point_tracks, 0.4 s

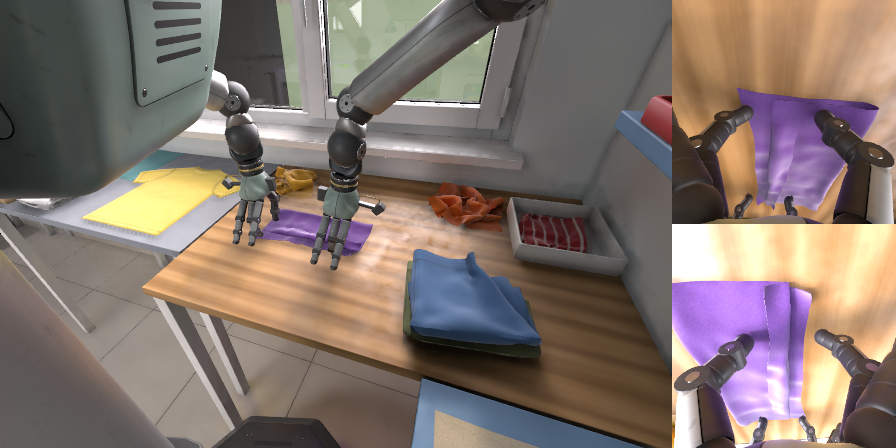R 8 38 739, -6 81 58, -34 53 -78, 60, tips 0 -39 145, 23 103 129, 0 38 147, -23 102 129. L -183 -2 818, 13 85 51, 36 -52 78, 60, tips 0 40 145, 23 -102 129, 0 -38 147, -23 -103 129. Base. Camera 482, -5 -81 -58
0: (341.8, 195.8, 0.669)
1: (343.7, 229.7, 0.770)
2: (332.7, 248.6, 0.708)
3: (0.000, -0.039, 0.145)
4: (0.023, 0.103, 0.129)
5: (0.000, 0.038, 0.147)
6: (-0.023, 0.102, 0.129)
10: (254.7, 180.9, 0.757)
11: (274.2, 214.8, 0.849)
12: (258.2, 230.4, 0.787)
13: (0.000, 0.040, 0.145)
14: (0.023, -0.102, 0.129)
15: (0.000, -0.038, 0.147)
16: (-0.023, -0.103, 0.129)
base: (0.000, 0.000, 0.000)

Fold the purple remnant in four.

0: (338.6, 200.3, 0.655)
1: (340.9, 234.2, 0.756)
2: (329.4, 254.1, 0.693)
3: (0.000, -0.040, 0.145)
6: (-0.023, 0.102, 0.130)
10: (254.5, 181.2, 0.757)
11: (274.0, 215.1, 0.849)
12: (258.0, 230.6, 0.787)
